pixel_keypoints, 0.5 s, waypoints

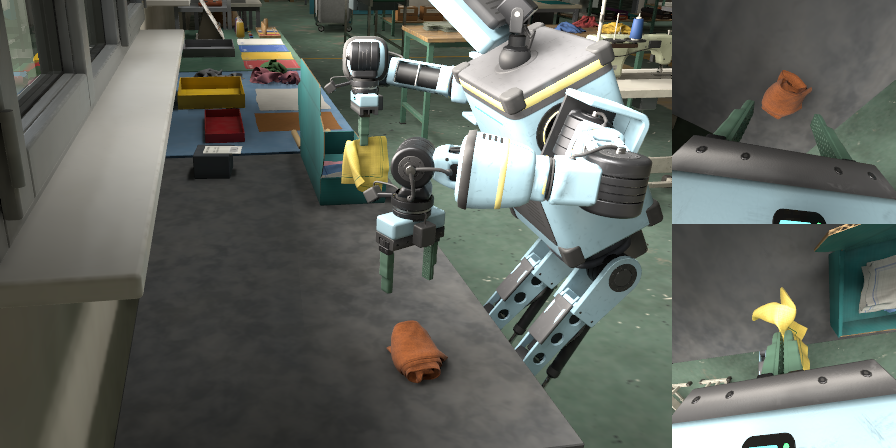R 70 -211 1739, 0 95 32, -18 -31 93, 3. L 123 93 1180, -1 92 39, 83 -21 52, 80. Base. Camera 710, 2 -92 -40

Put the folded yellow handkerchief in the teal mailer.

R511293588512360579511360575 L574483500 B500500500
